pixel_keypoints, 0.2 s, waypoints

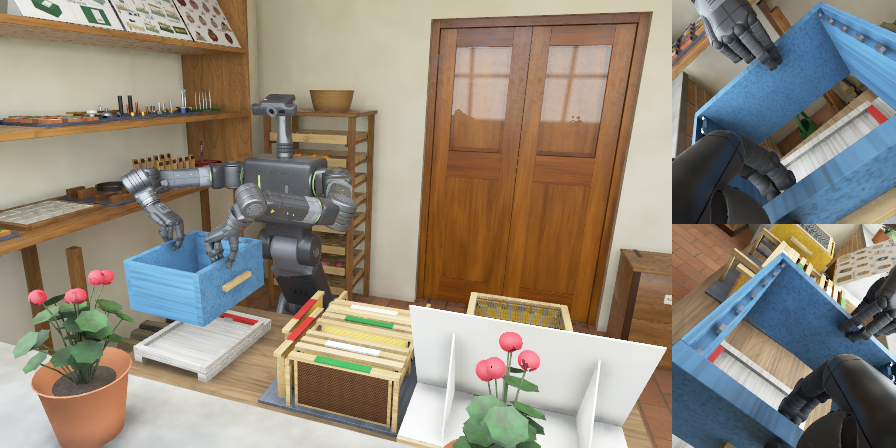R -506 65 1495, 0 96 28, 92 11 -38, 12, tips 16 33 124, 18 59 125, 5 59 125, -10 43 56, -22 42 51. L -310 110 1346, -1 96 29, 92 12 -38, 11, tips 12 -33 124, 25 -59 125, 5 -60 126, -10 -43 56, -22 -42 51. Base. Camera 785, 1 -96 -27

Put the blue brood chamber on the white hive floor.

R336495509336549507341551510t506538480i501479491m500482491r500499500l500500500 L387519510392579511387578508t509461479i495525488m500518491r500501500l501501501 B500500500
